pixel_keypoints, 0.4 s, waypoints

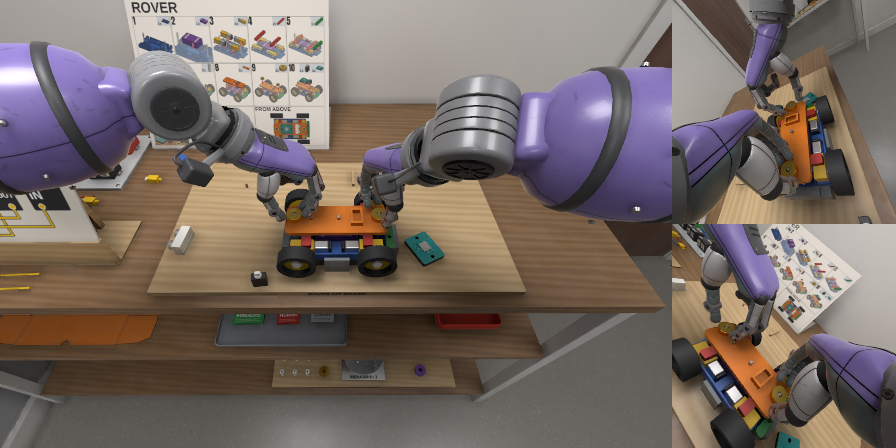R 66 -23 475, 0 65 76, -37 -71 60, 31, tips 15 23 124, 23 69 125, 6 69 125, -10 40 66. L -65 -22 474, -1 65 76, -92 30 -27, 23, tips 15 -27 124, 24 -64 125, 7 -65 125, -10 -41 57. Base. Head 0 50. Camera 1255, 0 -64 -77

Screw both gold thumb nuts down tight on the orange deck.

R553376500556483519528468484t500501500i500500500m500499500r500500500 L448378500449494481466461519t500503500i500495500m500495500r500501508 B500500500
